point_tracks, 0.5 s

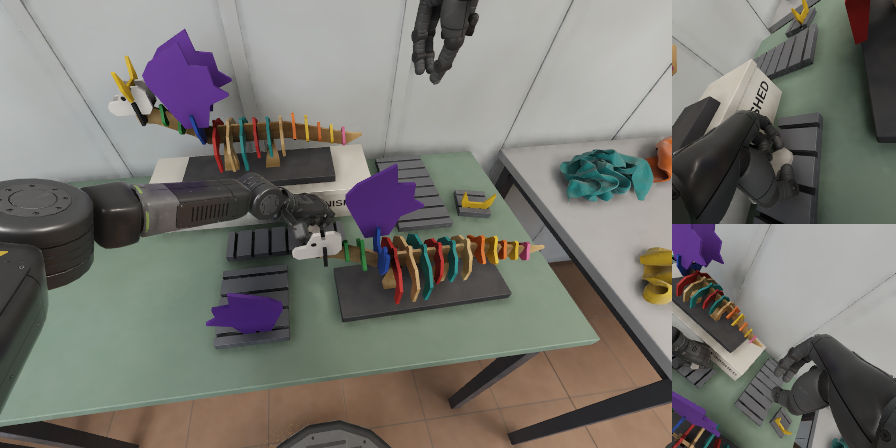R 131 -214 424, -2 61 79, -31 -75 58, 13, tips 15 33 124, 23 61 126, 6 61 126, -10 41 66, -22 39 60. L -49 22 758, 4 62 78, -75 53 -39, 12, tips 17 -27 107, 18 -65 108, 6 -44 65, -10 -41 58, -21 -41 53. Base. Head -8 47. Camera 1401, 0 -66 -75
0: (459.9, -46.8, 0.330)
1: (436.4, 72.6, 0.415)
2: (424.8, 61.7, 0.434)
3: (0.015, 0.033, 0.124)
4: (0.023, 0.061, 0.126)
5: (0.006, 0.061, 0.126)
6: (-0.010, 0.041, 0.066)
7: (-0.022, 0.039, 0.060)
10: (310.3, 198.6, 0.664)
11: (310.1, 235.6, 0.752)
12: (320.2, 228.5, 0.764)
13: (0.017, -0.027, 0.107)
14: (0.018, -0.065, 0.108)
15: (0.006, -0.044, 0.065)
16: (-0.010, -0.041, 0.058)
17: (-0.021, -0.041, 0.053)
base: (0.000, 0.000, 0.000)
head: (-0.138, 0.826)

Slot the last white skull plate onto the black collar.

0: (458.9, -46.3, 0.332)
1: (435.7, 72.5, 0.417)
2: (424.3, 61.8, 0.435)
3: (0.014, 0.033, 0.125)
7: (-0.021, 0.039, 0.060)
10: (308.8, 199.3, 0.662)
11: (310.6, 235.7, 0.750)
12: (317.0, 231.3, 0.758)
13: (0.017, -0.030, 0.105)
14: (0.019, -0.059, 0.106)
15: (0.006, -0.046, 0.063)
16: (-0.010, -0.043, 0.055)
17: (-0.022, -0.042, 0.051)
head: (-0.139, 0.827)
